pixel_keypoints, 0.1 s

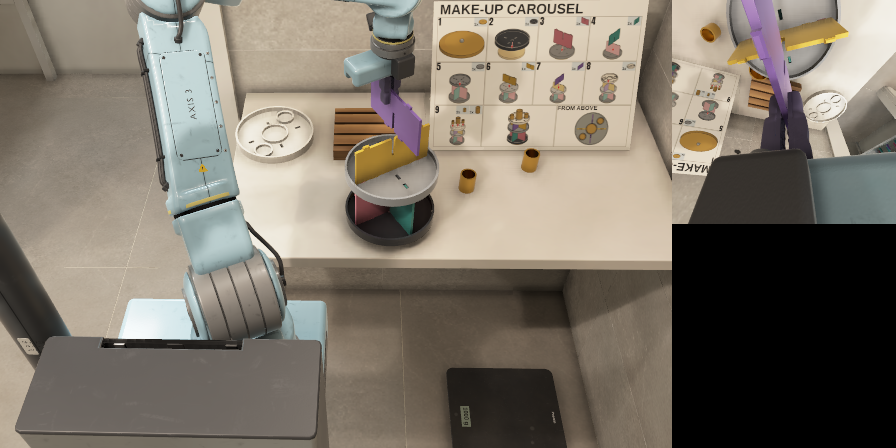R 91 -215 1139, 3 67 74, -88 37 -30, 4. Camera 996, -3 -66 -75

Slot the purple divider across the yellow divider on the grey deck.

R556214503557305502548311503
